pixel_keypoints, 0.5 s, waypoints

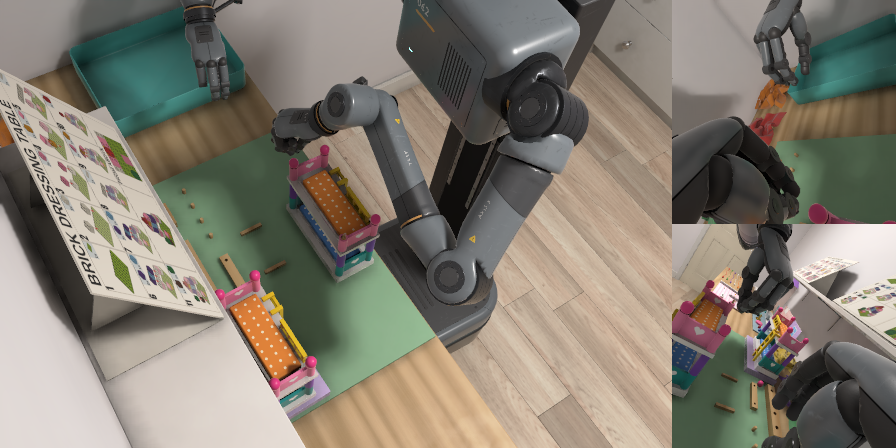R -246 -285 1498, 1 76 65, 24 63 -74, 25, tips 17 26 123, 25 67 124, 6 67 124, -13 40 66. L -83 -156 1420, -8 50 87, 95 30 -9, 0, tips 17 -42 123, 24 -54 124, 6 -50 124, -13 -42 59. Base. Camera 1415, 6 -50 -86

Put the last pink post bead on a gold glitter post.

R382266487382334488388353486t500499500i500501500m500501500r500500500 L471362457470419461461413461t500498499i500502499m500501500r500500501 B500500500
